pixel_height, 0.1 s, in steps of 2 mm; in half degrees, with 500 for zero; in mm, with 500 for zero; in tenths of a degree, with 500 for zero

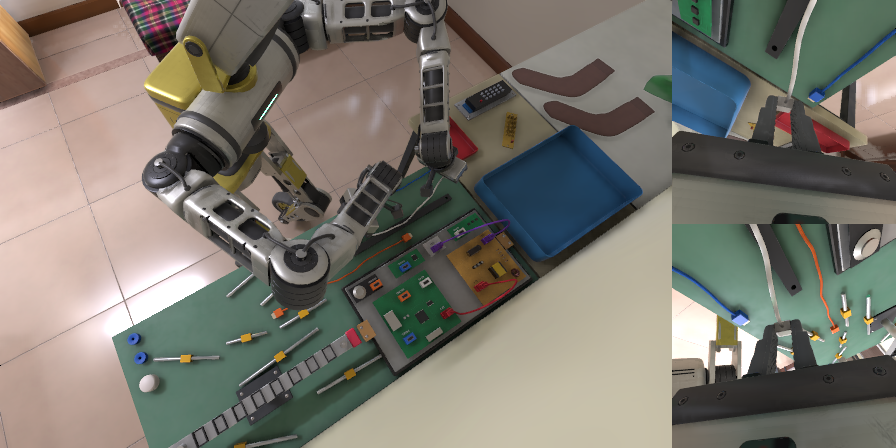R 36 759 263, -39 87 -30, 26 -21 -94, 18. L 327 758 450, 45 87 21, -71 21 67, 18. Base. Camera 1631, 3 93 36, 100 -3 0

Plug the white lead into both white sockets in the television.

R349235449495516479482 L450171449478484506482 B500500500
